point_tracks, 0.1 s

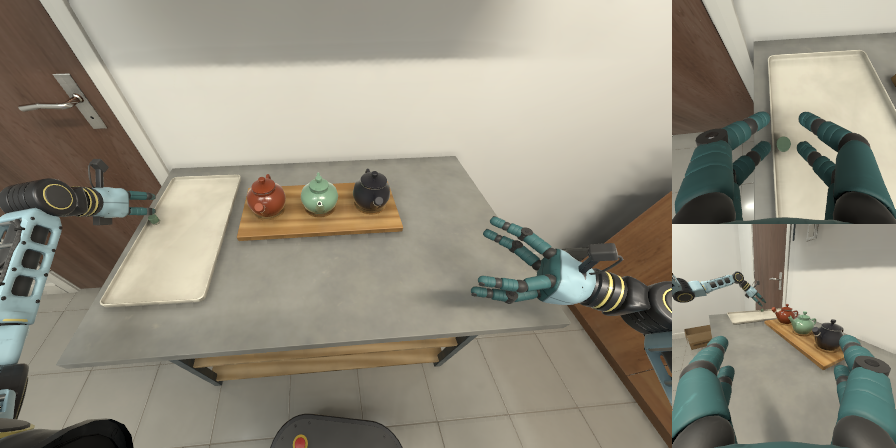R 267 55 440, -88 -30 38, 47 -71 53, 112, tips 19 -66 131, 19 66 131, -19 66 131, -19 -66 131. L -504 -52 657, 3 -5 100, 100 3 -3, 29, tips 19 23 131, 19 -22 131, -19 -23 131, -19 23 131. Base. Camera 529, 0 -67 -74
0: (573.7, 281.3, 0.395)
1: (482.7, 286.6, 0.405)
2: (493.7, 227.6, 0.475)
3: (0.019, -0.066, 0.131)
4: (0.019, 0.066, 0.131)
5: (-0.019, 0.066, 0.131)
6: (-0.019, -0.066, 0.131)
10: (95.8, 201.2, 0.537)
11: (149.9, 203.0, 0.656)
12: (131.4, 202.6, 0.657)
13: (0.019, 0.023, 0.131)
14: (0.019, -0.022, 0.131)
15: (-0.019, -0.023, 0.131)
16: (-0.019, 0.023, 0.131)
base: (0.000, 0.000, 0.000)

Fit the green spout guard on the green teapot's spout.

0: (573.5, 281.3, 0.395)
1: (482.5, 286.5, 0.405)
2: (493.5, 227.5, 0.475)
10: (106.2, 206.9, 0.561)
11: (156.6, 207.8, 0.680)
12: (138.8, 207.1, 0.681)
13: (0.019, 0.022, 0.131)
14: (0.019, -0.023, 0.131)
16: (-0.019, 0.022, 0.131)
